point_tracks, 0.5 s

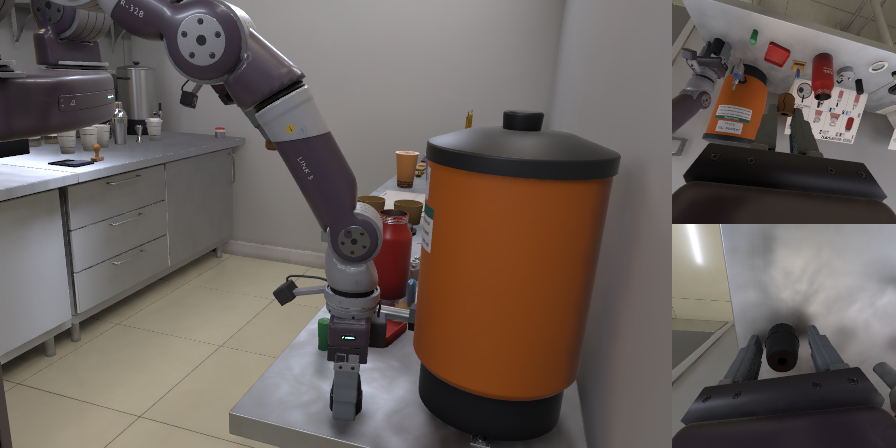R 13 224 723, -5 96 28, 8 -28 96, 64. L -107 -160 929, 60 80 4, 27 -26 93, 21. Base. Camera 430, 4 -96 -27
0: (350.0, 309.6, 0.689)
1: (343.0, 411.6, 0.683)
2: (346.7, 375.2, 0.763)
10: (229.5, 72.0, 0.924)
11: (276.9, 127.9, 0.948)
12: (267.7, 130.2, 0.910)
base: (0.000, 0.000, 0.000)

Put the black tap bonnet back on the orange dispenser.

0: (349.6, 310.4, 0.690)
1: (343.9, 402.8, 0.703)
2: (345.6, 383.8, 0.745)
10: (229.5, 72.0, 0.924)
11: (276.5, 128.0, 0.946)
12: (268.3, 130.1, 0.912)
